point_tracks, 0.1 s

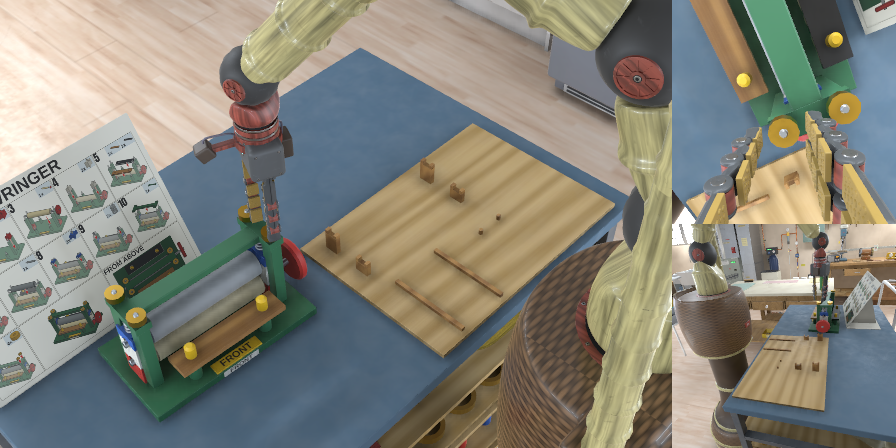R -105 -8 1473, 4 70 71, -35 -66 66, 39. Base. Camera 2110, -4 -70 -71
0: (260.0, 160.6, 1.388)
1: (273.0, 230.7, 1.454)
2: (261.7, 205.8, 1.493)
base: (0.000, 0.000, 0.000)

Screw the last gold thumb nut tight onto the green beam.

0: (258.9, 151.8, 1.374)
1: (272.3, 222.9, 1.440)
2: (260.6, 198.1, 1.479)
